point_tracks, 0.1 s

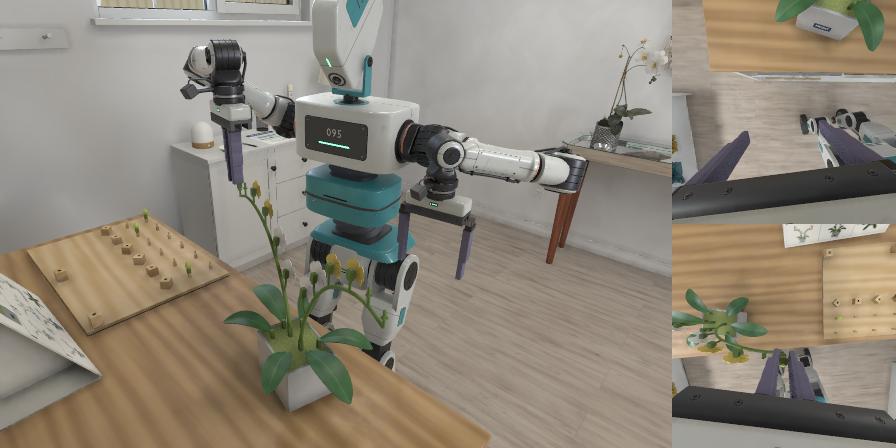R -229 -107 986, -1 91 41, -53 -35 77, 16. L 212 88 975, -2 90 43, -82 -26 50, 128. Base. Camera 713, 2 -90 -43
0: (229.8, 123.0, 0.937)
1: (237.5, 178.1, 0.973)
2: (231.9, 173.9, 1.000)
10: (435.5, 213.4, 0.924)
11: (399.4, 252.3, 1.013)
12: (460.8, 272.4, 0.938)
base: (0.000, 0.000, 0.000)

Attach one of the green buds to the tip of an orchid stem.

0: (229.9, 123.2, 0.937)
1: (238.4, 178.9, 0.969)
2: (231.2, 173.5, 1.004)
